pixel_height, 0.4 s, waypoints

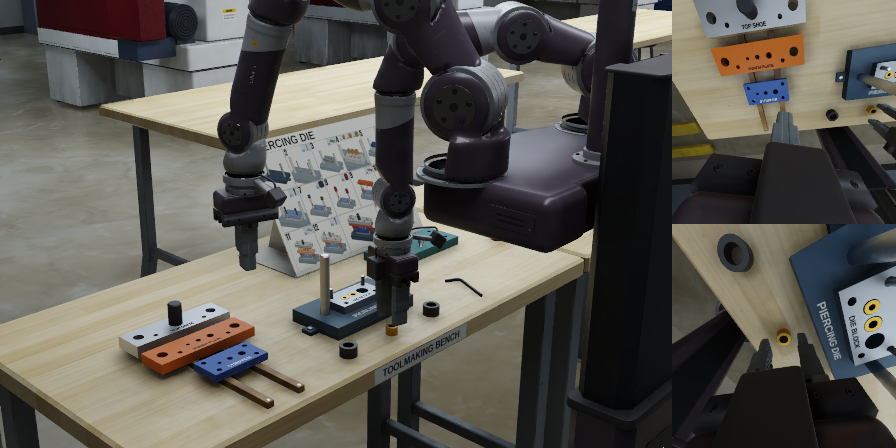R 99 695 1500, 0 100 0, -51 0 86, 38. L -147 551 1395, 0 100 0, 89 0 46, 0. Base. Camera 736, 0 33 94, 100 0 0

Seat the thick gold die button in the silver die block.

R391323020 L247260184 B500500500
